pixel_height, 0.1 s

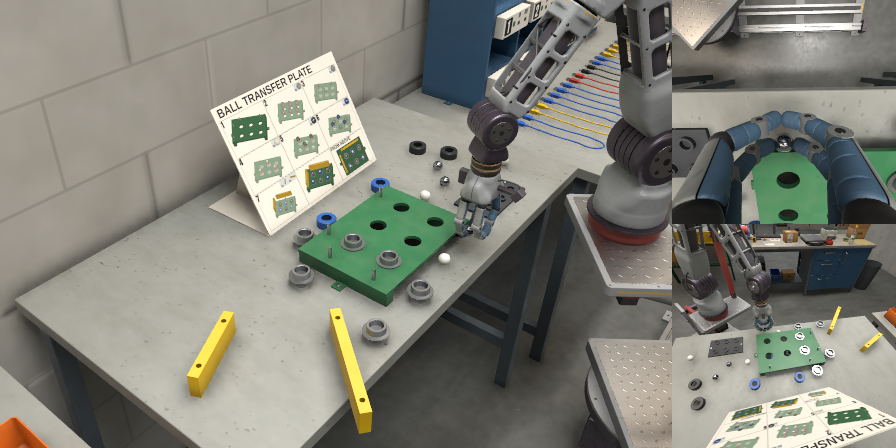R 304 838 1149, 0 100 0, -62 1 -79, 0, tips 19 -9 143, 18 4 142, -18 17 146, -18 -18 146. Base. Camera 892, 1 58 81, 100 -1 0

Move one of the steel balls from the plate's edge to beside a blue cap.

R469210084500500500508t500494502i500508503m500495498r500504498 B500500500
